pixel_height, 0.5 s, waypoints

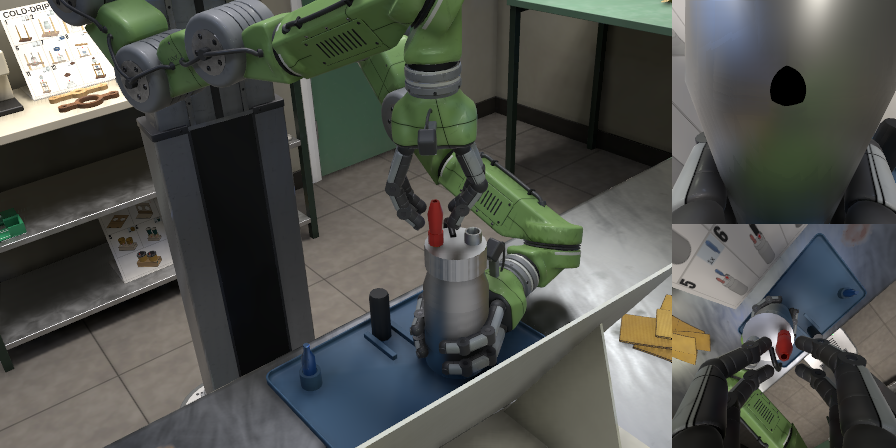R 80 416 726, 0 100 0, -98 0 18, 25, tips 19 -21 146, 18 20 147, -18 21 147, -18 -20 146. L 70 589 683, -74 13 -66, -67 0 75, 30, tips 18 26 143, 18 -21 143, -18 -21 143, -18 22 143. Base. Camera 638, -5 50 86, 100 9 0

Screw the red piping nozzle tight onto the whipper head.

R433209223500478500499t500500500i500500500m500500500r500500500 L434348049500500500485t500475490i501520496m502530488r502470489 B500500500
